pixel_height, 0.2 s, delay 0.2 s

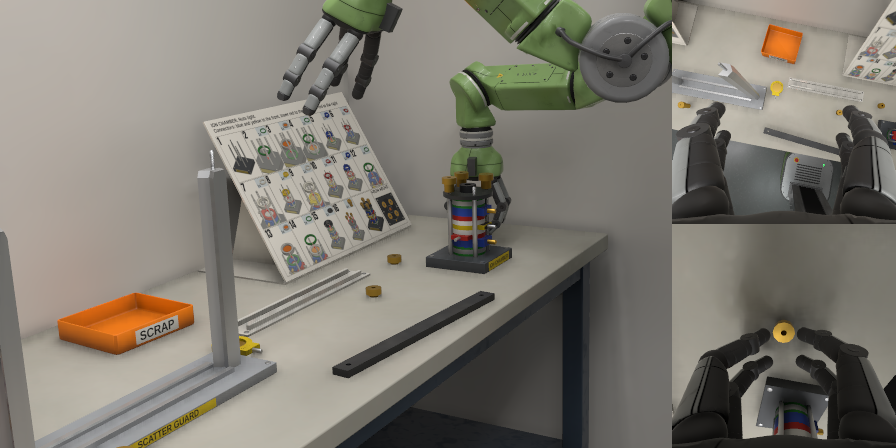R 238 447 1779, 0 100 0, 95 0 -32, 29, tips 18 -22 147, 18 23 146, -18 22 146, -18 -22 146. L -21 130 1253, -43 88 19, 40 0 91, 126, tips 18 74 147, 18 -74 147, -18 -74 147, -18 74 147. Base. Camera 478, -1 23 97, 100 5 0

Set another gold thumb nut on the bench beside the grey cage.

R474196088500511500501t500499500i500500500m500500500r500500500 L324089349500500500500t500500500r500500500 B500500500
